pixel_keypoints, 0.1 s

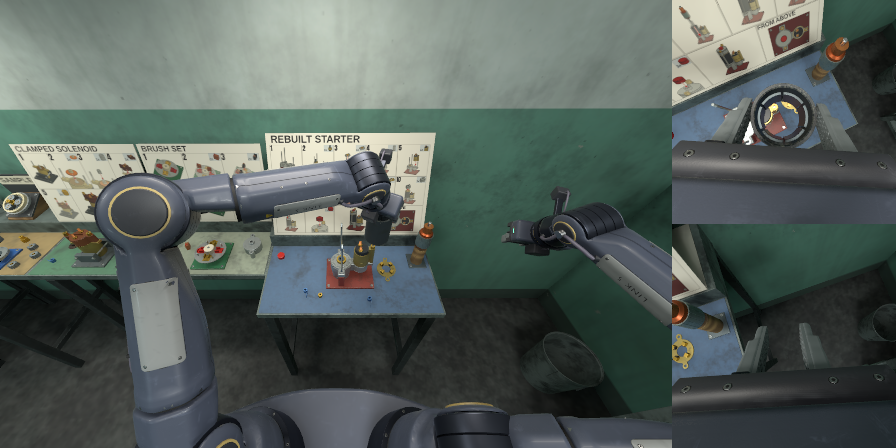R 474 43 650, 15 18 97, 97 18 -18, 33. L 115 -28 630, 28 23 93, 87 35 -35, 68. Base. Head 0 45. Camera 749, 0 -71 -71

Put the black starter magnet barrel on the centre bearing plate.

R707513501 L537459498558489501529474496 B500556501
